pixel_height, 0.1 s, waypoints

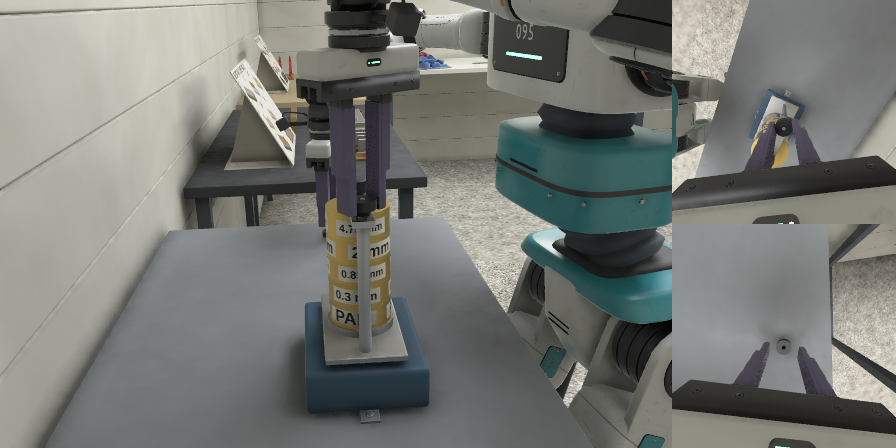R -31 424 1239, 0 100 0, 23 0 97, 52. L 21 213 673, -1 100 0, -81 0 -58, 30. Base. Camera 473, -1 34 94, 100 4 0

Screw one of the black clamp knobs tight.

R328215051 L361199261500551500470 B501500500
